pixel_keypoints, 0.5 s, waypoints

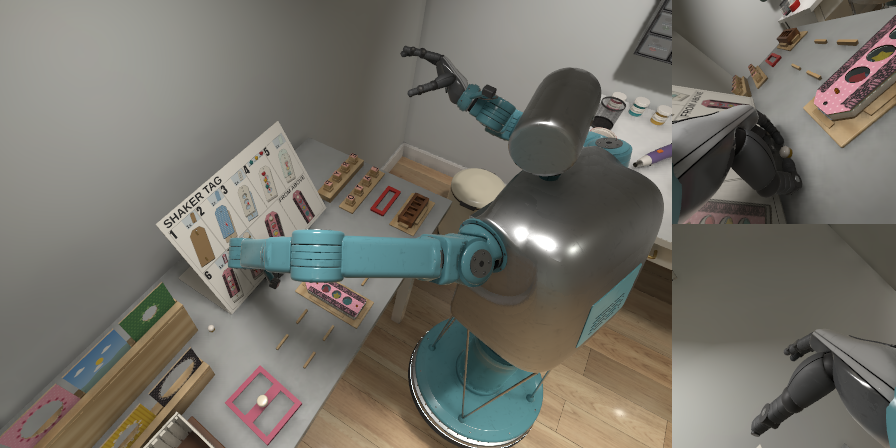R 173 -356 980, -100 2 -8, -5 -95 32, 96, tips 15 -12 123, 21 106 124, 4 106 125. L -136 124 1144, 0 61 79, -56 65 -51, 15, tips 17 -26 106, 17 -68 108, 6 -43 75. Base. Camera 975, 0 -62 -79

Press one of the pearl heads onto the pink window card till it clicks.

R622272500 L445529500446571502452562498t501496500i501509500m500500500 B500500500
